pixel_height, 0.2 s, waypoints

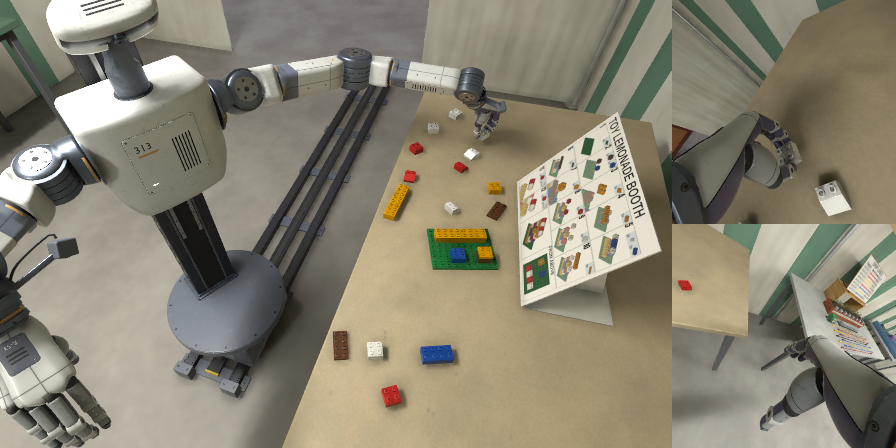R -370 565 189, 0 100 0, 64 0 -77, 96, tips 15 -12 123, 21 106 124, 4 106 125, -13 107 122, -28 104 102. L 436 791 1045, 0 100 0, -81 0 -58, 26, tips 15 -26 124, 23 -67 126, 6 -67 125, -10 -40 60, -21 -39 54. Base. Camera 838, -3 76 65, 100 3 0

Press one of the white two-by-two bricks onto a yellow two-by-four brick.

R084389273 L482136050500520500486t503471490i498516495m499514494r500500498l500500499 B500500500
